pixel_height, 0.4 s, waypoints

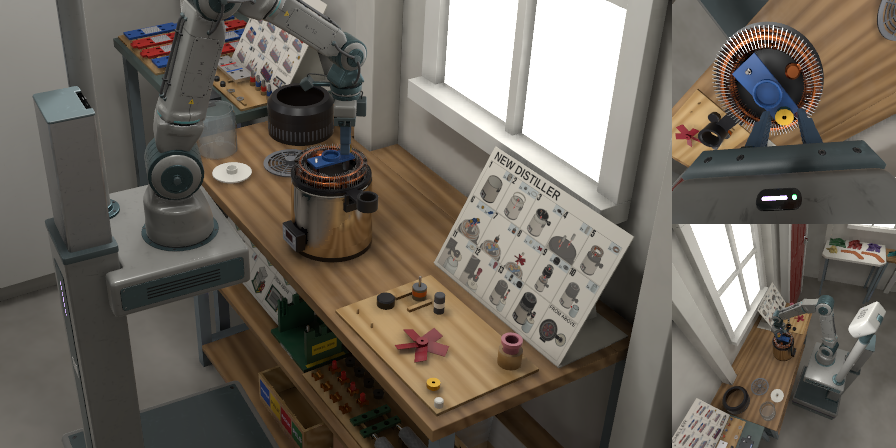R 25 1114 2042, 0 100 0, 6 0 100, 38. Base. Camera 1363, 0 55 84, 100 0 0

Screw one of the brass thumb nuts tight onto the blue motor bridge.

R345143248500507500474 B500500500
